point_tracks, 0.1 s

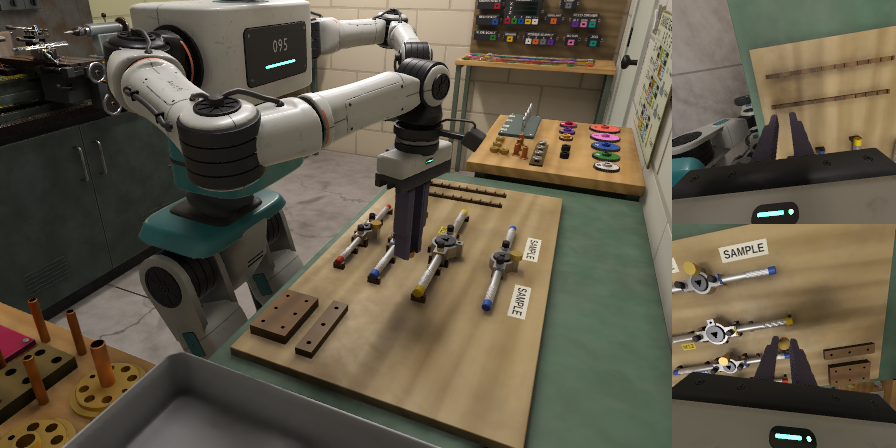R 116 37 787, -1 89 45, -69 32 -65, 20. L 172 -131 1171, 0 89 45, 90 19 -39, 21. Base. Camera 483, 0 -90 -45
0: (412.9, 176.2, 0.733)
1: (414.3, 241.6, 0.800)
2: (399.4, 250.4, 0.773)
10: (409.8, 119.2, 1.117)
11: (414.7, 169.9, 1.163)
12: (398.4, 167.4, 1.179)
base: (0.000, 0.000, 0.000)

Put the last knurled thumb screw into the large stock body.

0: (437.9, 166.3, 0.772)
1: (432.6, 229.3, 0.839)
2: (430.0, 237.8, 0.811)
10: (409.9, 119.2, 1.118)
11: (414.7, 170.0, 1.163)
12: (398.4, 167.4, 1.179)
